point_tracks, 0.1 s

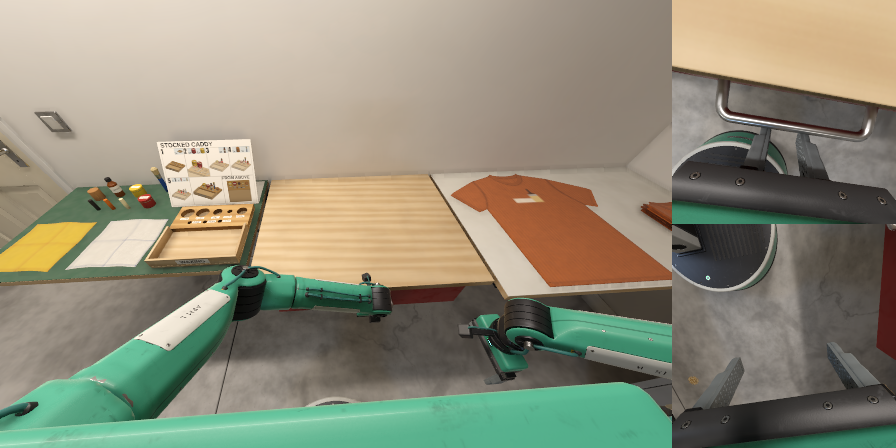R 367 337 576, 0 71 71, -8 -71 70, 100. L 123 325 824, 0 50 87, 100 -6 3, 30. Base. Camera 878, 0 -70 -71
0: (502.2, 338.0, 0.491)
1: (490.8, 382.2, 0.534)
2: (466.1, 329.7, 0.618)
10: (373.1, 305.3, 0.720)
11: (375.1, 310.8, 0.825)
12: (361.5, 311.8, 0.823)
base: (0.000, 0.000, 0.000)

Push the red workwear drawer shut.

0: (502.2, 338.1, 0.491)
1: (490.7, 382.2, 0.534)
2: (466.1, 329.8, 0.618)
10: (372.7, 303.4, 0.724)
11: (374.6, 308.9, 0.829)
12: (361.1, 309.8, 0.827)
